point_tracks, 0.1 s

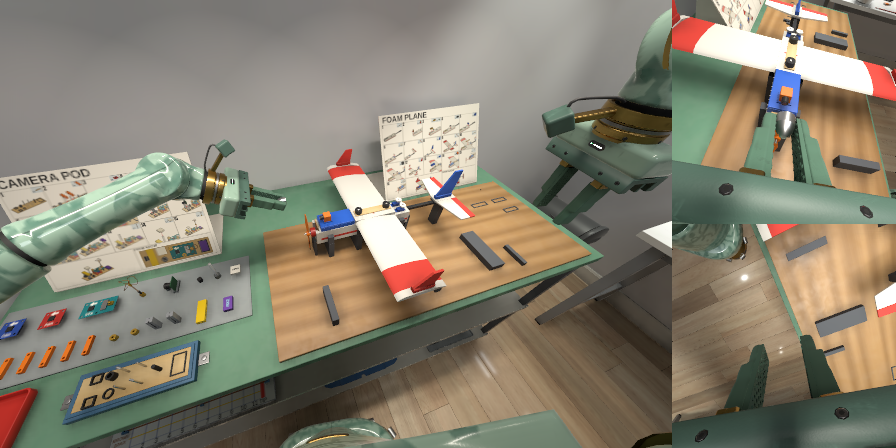R 347 -26 357, 0 69 72, -14 -71 69, 32. L -132 -52 521, 82 15 55, 31 69 -66, 17. Base. Head -8 46. Camera 563, 0 -69 -72
0: (622.6, 132.6, 0.270)
1: (567.0, 218.2, 0.339)
2: (540.5, 196.5, 0.374)
10: (221.6, 188.6, 0.456)
11: (279.4, 205.9, 0.509)
12: (277.2, 196.0, 0.534)
base: (0.000, 0.000, 0.000)
head: (-0.138, 0.805)

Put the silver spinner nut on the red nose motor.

0: (622.1, 132.2, 0.269)
1: (566.5, 218.1, 0.338)
2: (540.0, 196.4, 0.374)
10: (222.3, 191.1, 0.461)
11: (279.0, 205.5, 0.520)
12: (277.8, 200.2, 0.533)
